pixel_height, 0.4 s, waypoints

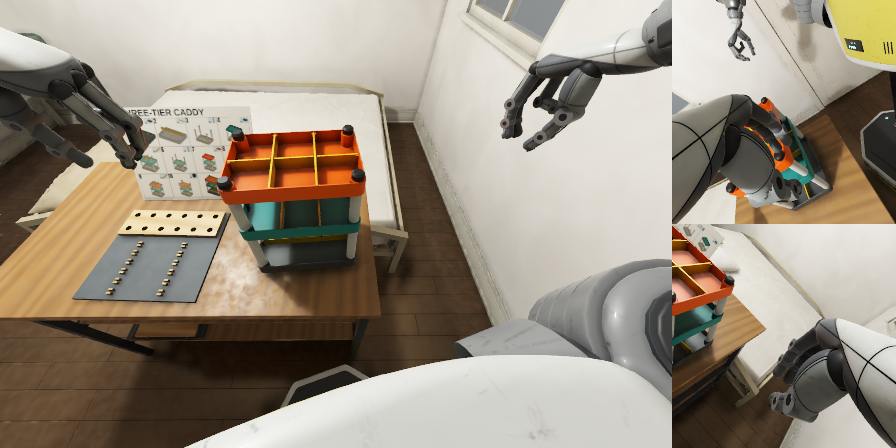R 291 207 340, -1 100 1, -28 -1 96, 19, tips 16 33 134, 26 68 135, 6 68 136, -10 43 71. L -298 188 258, 5 100 2, -99 5 -10, 44, tips 14 -21 134, 25 -81 135, 7 -81 135, -11 -44 71. Base. Head -17 52. Camera 628, 0 79 62, 100 0 0

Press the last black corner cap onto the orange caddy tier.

R522134420500500500500t500501500i500500500r499500499 L092157442498500502501t500500500i500499500r500500499 B500499500
